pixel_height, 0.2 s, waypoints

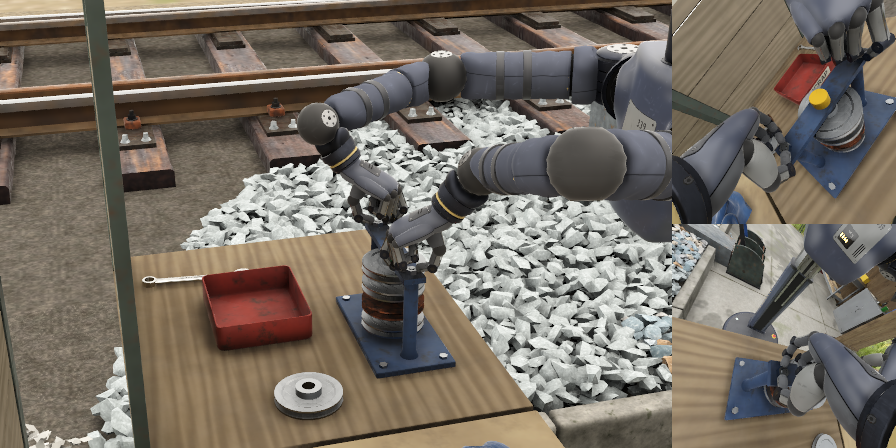R 72 762 1616, 0 100 -1, 99 -1 -16, 4, tips 17 33 107, 22 59 109, 6 45 63, -10 43 56, -22 41 51. L 117 762 1433, 0 100 1, 99 0 -17, 5, tips 18 -32 106, 18 -60 108, 6 -45 63, -11 -42 56, -22 -42 51. Base. Camera 929, 0 42 91, 100 1 0

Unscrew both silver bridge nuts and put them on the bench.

R378227165501409501496t505511494i499485491m500500500r500500500l501499501 L411275165500407499495t500489495i502513493m500500500r501500500l501501501 B500500500
